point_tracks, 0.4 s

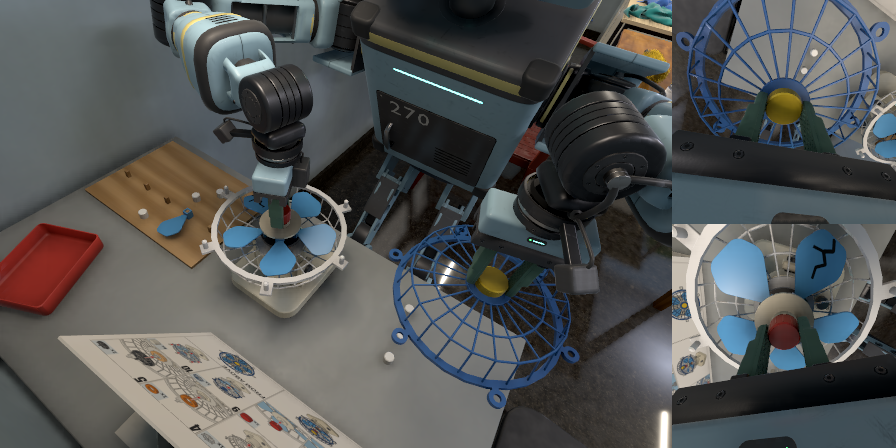R -94 -20 609, -9 66 75, 13 -74 66, 33. L 201 70 462, -10 65 75, -94 -32 15, 38. Base. Camera 644, 10 -66 -75
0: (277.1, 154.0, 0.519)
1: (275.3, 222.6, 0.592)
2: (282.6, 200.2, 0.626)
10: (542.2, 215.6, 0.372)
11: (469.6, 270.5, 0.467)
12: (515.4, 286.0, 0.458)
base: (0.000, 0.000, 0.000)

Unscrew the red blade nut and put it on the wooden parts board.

0: (278.1, 153.6, 0.520)
1: (283.7, 214.3, 0.605)
2: (275.9, 207.3, 0.614)
10: (542.9, 214.6, 0.372)
11: (484.9, 274.7, 0.464)
12: (500.7, 280.0, 0.461)
